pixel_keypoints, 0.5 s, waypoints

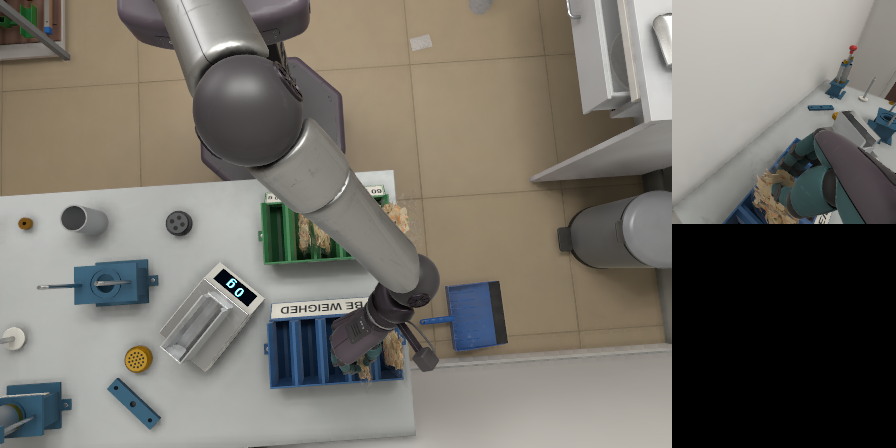R 47 246 800, 18 55 82, -93 37 -4, 5, tips 15 39 124, 20 59 125, 4 59 125, -13 55 122, -28 57 109. Base. Camera 1037, 0 -10 -99

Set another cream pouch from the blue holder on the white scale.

R516677445533709452522715453t500504499i500498499m500499500r500500500l500500500 B500500500
